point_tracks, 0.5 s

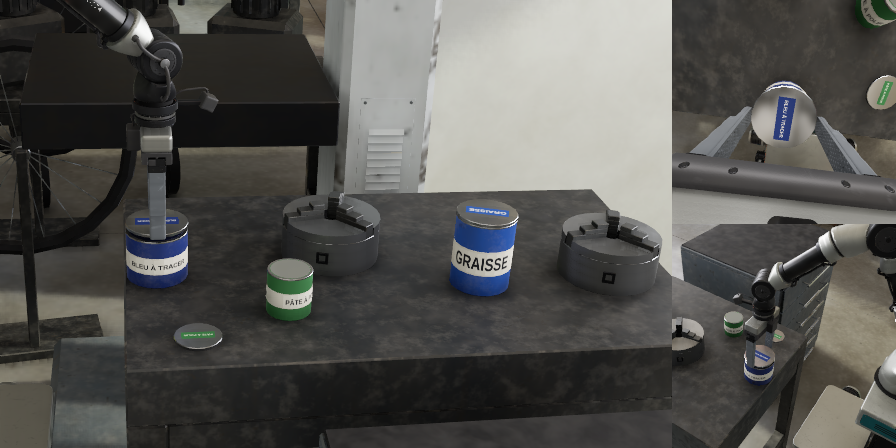R -292 -12 1826, -6 90 43, 17 43 -88, 100. Camera 900, 6 -90 -43
0: (154.7, 147.5, 1.774)
1: (154.7, 200.6, 1.879)
2: (156.9, 232.1, 1.773)

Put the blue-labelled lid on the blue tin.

0: (154.7, 151.4, 1.776)
1: (154.8, 205.5, 1.877)
2: (156.8, 234.6, 1.779)
